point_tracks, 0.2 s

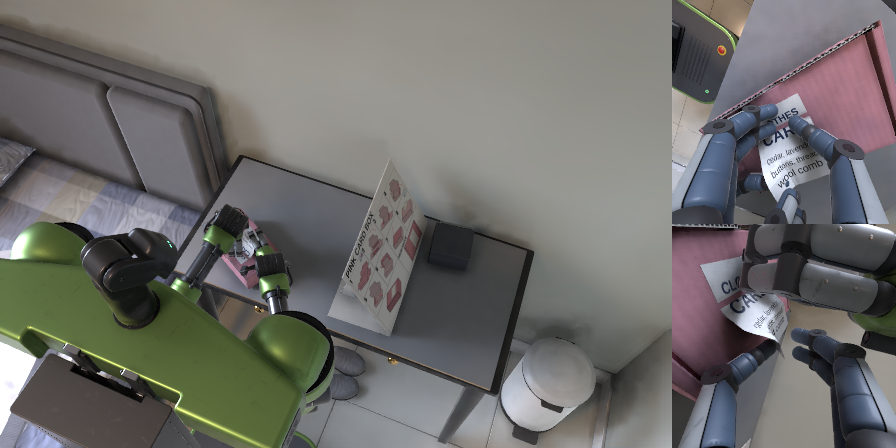R -232 44 1779, -36 -54 76, -26 -73 -64, 16, tips 0 -17 145, 12 16 147, -12 16 146. L -299 68 1799, -7 59 81, -7 -81 58, 12, tips 0 13 144, 12 -15 147, -12 -16 146. Base. Camera 1633, 1 -55 -84
0: (268.1, 261.6, 1.688)
1: (258.9, 242.1, 1.791)
2: (254.8, 233.6, 1.768)
3: (0.000, -0.017, 0.145)
4: (0.012, 0.016, 0.147)
5: (-0.012, 0.016, 0.146)
10: (232.9, 222.3, 1.702)
11: (235.7, 241.4, 1.808)
12: (235.5, 250.1, 1.789)
13: (0.000, 0.013, 0.144)
14: (0.012, -0.015, 0.147)
15: (-0.012, -0.016, 0.146)
base: (0.000, 0.000, 0.000)

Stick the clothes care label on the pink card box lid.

0: (268.2, 261.3, 1.689)
1: (259.1, 242.1, 1.792)
2: (254.9, 233.2, 1.768)
3: (0.000, -0.018, 0.145)
4: (0.012, 0.015, 0.147)
10: (233.5, 225.3, 1.713)
11: (236.1, 244.0, 1.820)
12: (235.8, 254.1, 1.798)
13: (0.000, 0.019, 0.147)
15: (-0.012, -0.015, 0.147)
